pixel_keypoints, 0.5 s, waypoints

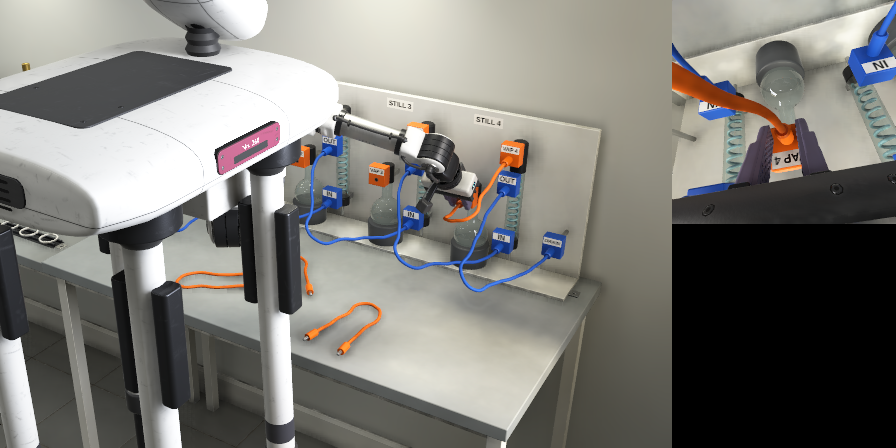R 277 -48 1915, 34 42 84, -85 -23 47, 25. Base. Camera 999, 1 -90 -44

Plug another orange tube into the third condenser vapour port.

R608425491631467491609459492 B500500500
